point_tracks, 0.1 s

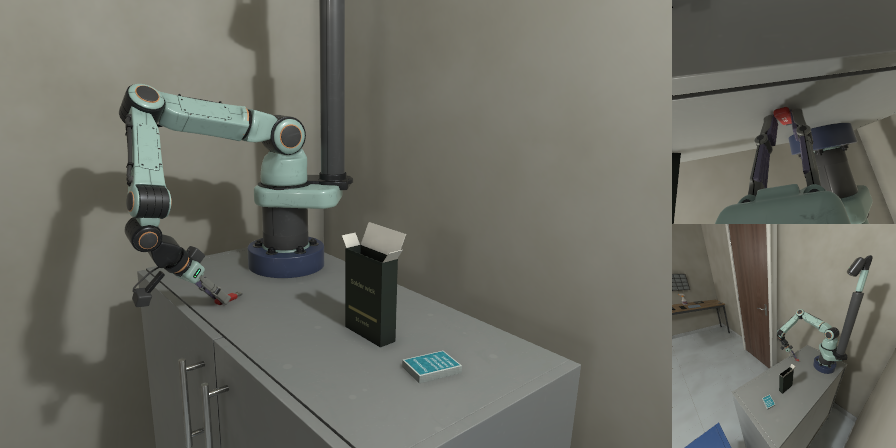R -220 131 998, 43 58 70, -77 -17 62, 17. Camera 412, 0 -96 -27
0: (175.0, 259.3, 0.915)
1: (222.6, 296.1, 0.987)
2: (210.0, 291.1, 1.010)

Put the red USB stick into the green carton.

0: (174.5, 257.7, 0.914)
1: (219.3, 293.6, 0.991)
2: (212.4, 290.9, 1.003)
